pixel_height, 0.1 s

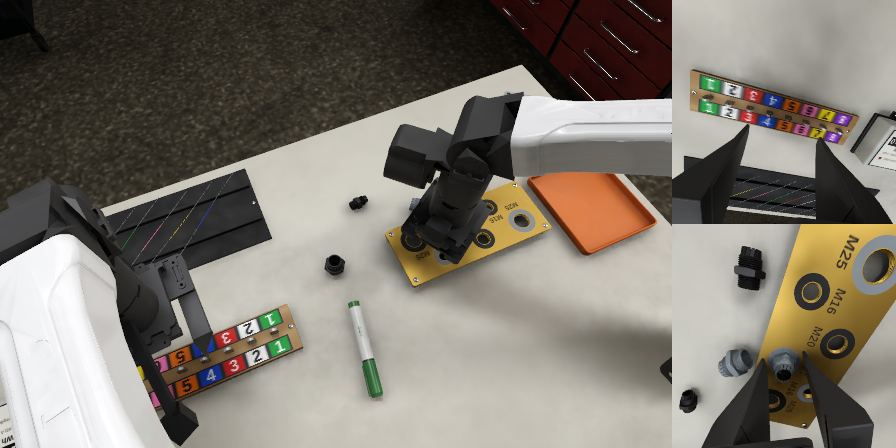R 169 580 317, 0 100 1, 81 0 -59, 41. L -205 497 80, -5 100 -2, -88 -5 -47, 75. Camera 612, -2 88 47, 100 3 0

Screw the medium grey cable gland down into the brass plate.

R450219033500452500500 L171366115
